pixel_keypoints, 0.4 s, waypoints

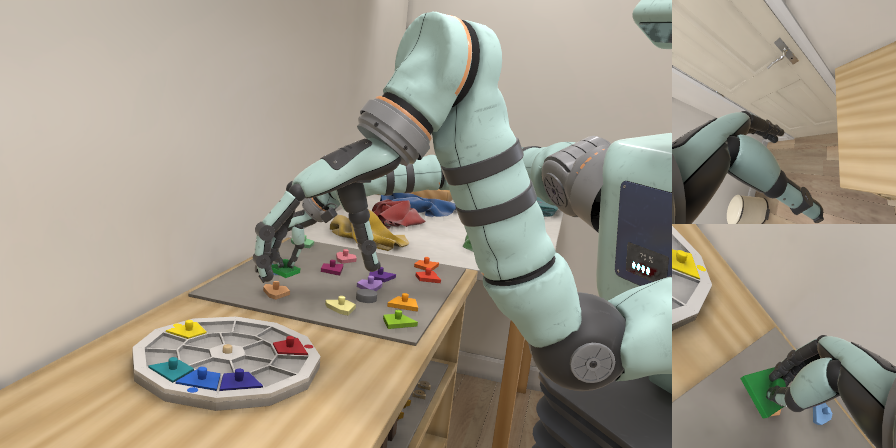R -100 76 1363, -8 96 25, -97 -14 22, 5, tips 13 30 104, 21 47 105, 5 49 105. L -14 34 594, -7 97 24, 93 -2 35, 81, tips 13 10 103, 18 -89 104, 3 -89 105. Base. Camera 504, 8 -97 -24

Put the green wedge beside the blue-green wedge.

R393479438394572439385569440t501512496i498494498m499494498 L493350502535551502428558502 B500500500
